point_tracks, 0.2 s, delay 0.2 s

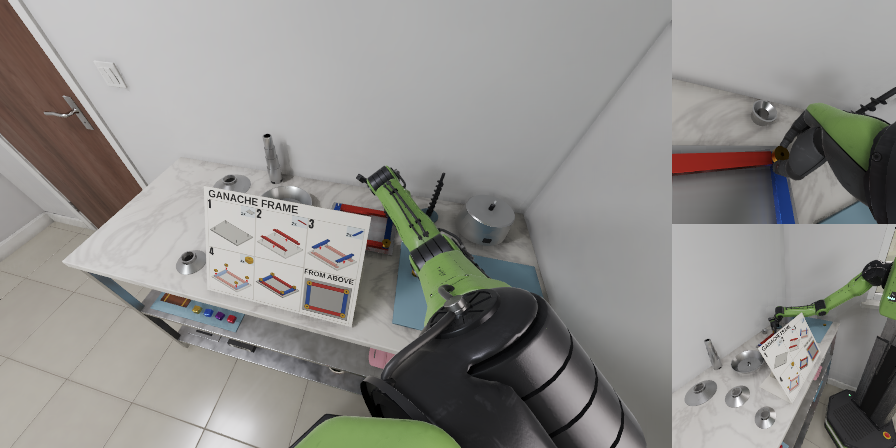R 193 -45 914, 0 67 74, 73 -51 46, 11, tips 14 30 125, 16 66 125, 7 45 70, -10 42 62. Base. Head -38 48. Camera 690, 0 -67 -74
0: (396.7, 182.8, 0.825)
1: (387.8, 212.1, 0.907)
2: (393.4, 207.8, 0.921)
3: (0.014, 0.030, 0.125)
4: (0.016, 0.066, 0.125)
5: (0.007, 0.045, 0.070)
6: (-0.010, 0.042, 0.062)
base: (0.000, 0.000, 0.000)
head: (-0.663, 0.839)

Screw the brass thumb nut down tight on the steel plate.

0: (396.6, 182.7, 0.825)
1: (387.1, 212.5, 0.905)
2: (394.0, 207.2, 0.922)
3: (0.017, 0.025, 0.125)
4: (0.014, 0.072, 0.125)
6: (-0.010, 0.042, 0.061)
